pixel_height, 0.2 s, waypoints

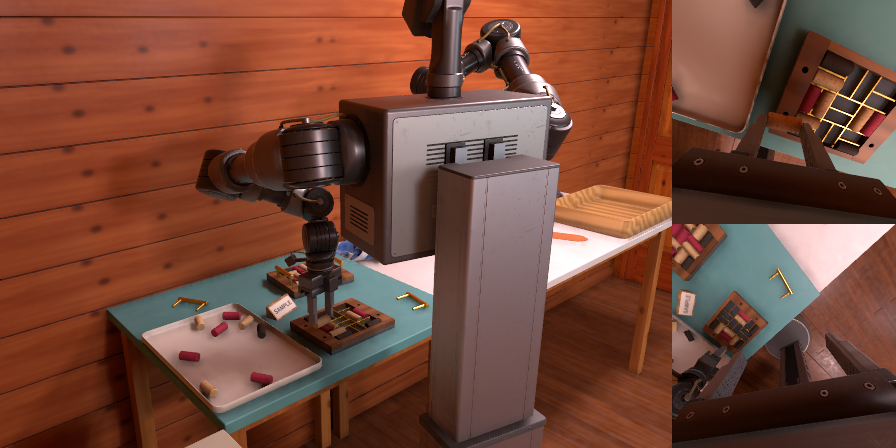R 220 414 1464, 0 100 0, 99 0 17, 110. L -47 678 1316, 0 100 -1, 67 1 75, 47. Base. Camera 766, 0 32 95, 100 1 0

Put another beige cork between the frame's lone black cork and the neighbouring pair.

R422195352500499500500 L340306089501510499490 B500500500
